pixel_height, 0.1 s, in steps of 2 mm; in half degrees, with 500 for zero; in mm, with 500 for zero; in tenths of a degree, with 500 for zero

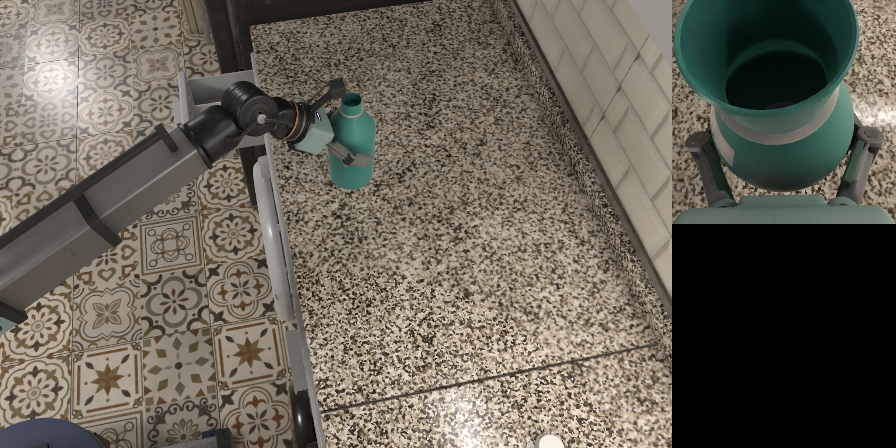R 37 856 674, 76 62 20, 29 -4 -96, 79. Base. Camera 1902, 0 86 51, 100 0 0

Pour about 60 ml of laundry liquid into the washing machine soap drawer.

R327125521492499498494 B500500500
